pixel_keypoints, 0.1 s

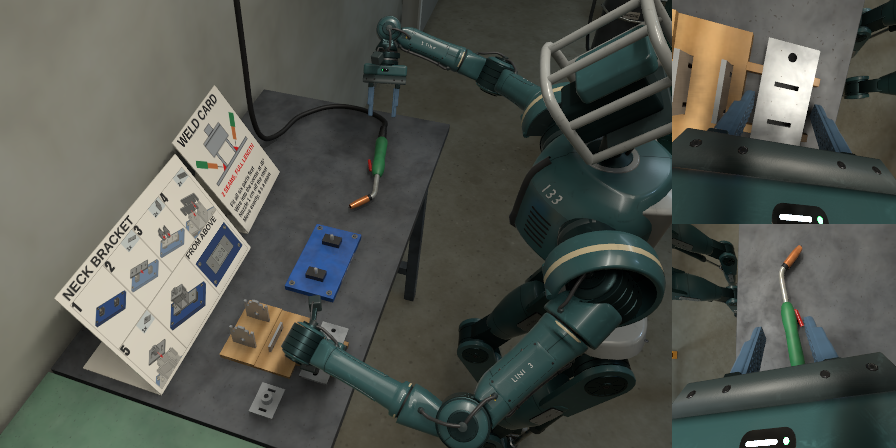R 122 -296 1587, -6 97 22, -99 -9 10, 50. L -23 271 1261, 17 29 94, 94 23 -24, 72. Base. Camera 1117, -2 -69 -72

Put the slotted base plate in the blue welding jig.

R548262500 L476683500499696504477686496 B500500500
